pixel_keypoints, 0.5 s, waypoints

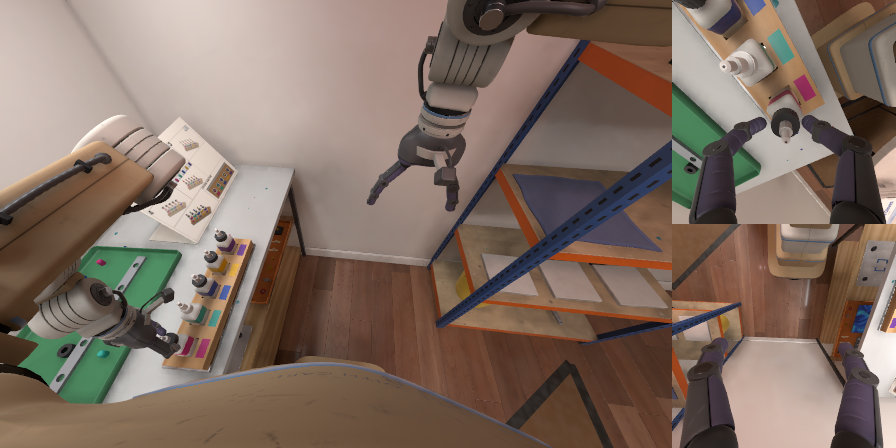R 142 -42 424, 0 62 79, -99 -8 7, 126, tips 0 -74 146, 0 74 147. L -391 268 520, 0 61 79, 81 46 -35, 41, tips 0 29 145, 0 -28 146. Base. Camera 1548, 0 -61 -79

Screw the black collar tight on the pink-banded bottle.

R594381500613470500535461500i500500500 L295652500347668526316674474t500500501i500499500
